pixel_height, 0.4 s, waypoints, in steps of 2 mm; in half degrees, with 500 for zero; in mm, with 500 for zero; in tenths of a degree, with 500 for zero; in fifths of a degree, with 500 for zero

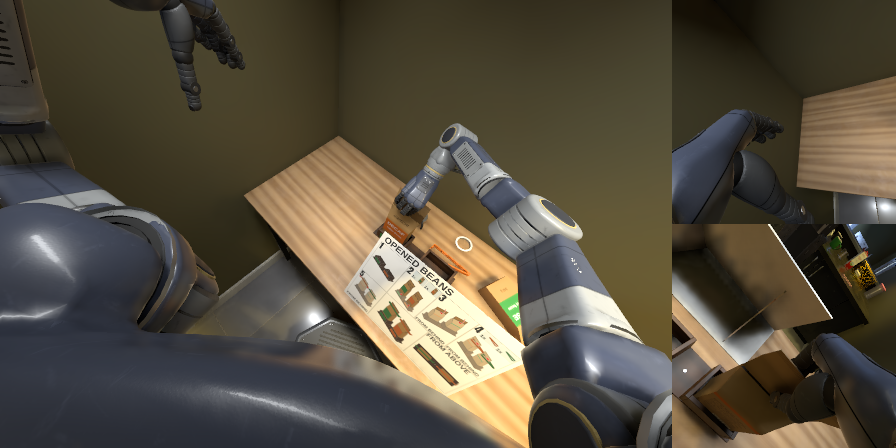R 231 604 387, -14 99 10, -58 -1 -81, 0, tips 16 37 125, 21 51 126, 4 50 124, -13 48 121, -28 50 109. L -182 190 359, 0 100 0, -30 0 -95, 96, tips 15 12 123, 21 -106 124, 4 -106 125, -12 -107 122, -28 -104 102. Base. Head 17 61. Camera 1619, 0 87 49, 100 0 0

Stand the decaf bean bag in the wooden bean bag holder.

R407210507500500500540t499476499i499523500m500517501r500522500l499524500 L216078715 B500500500
